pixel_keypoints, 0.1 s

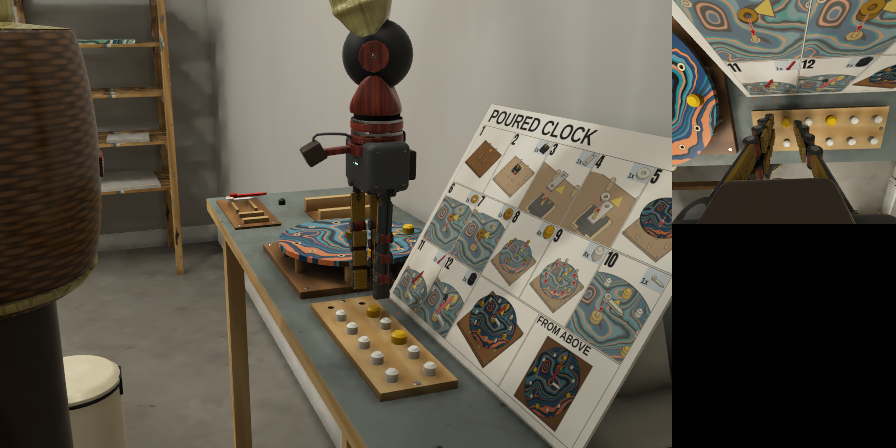R 50 68 899, 0 96 28, 31 26 -91, 31. Base. Camera 369, -1 -96 -27

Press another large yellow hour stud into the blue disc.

R539448499531575498545595498 B500500500
